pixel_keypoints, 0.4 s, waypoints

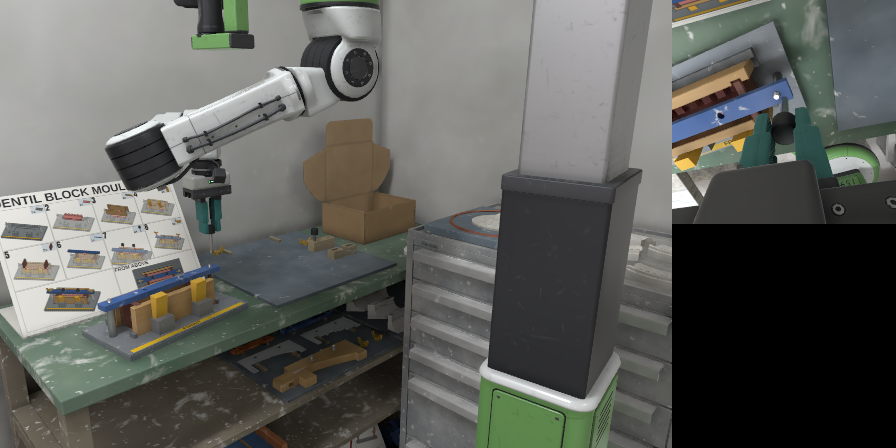R -287 6 1228, 0 96 27, 75 -18 64, 20. Base. Camera 515, 0 -96 -27

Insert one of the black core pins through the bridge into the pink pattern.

R339442442340526448348522440 B500500500
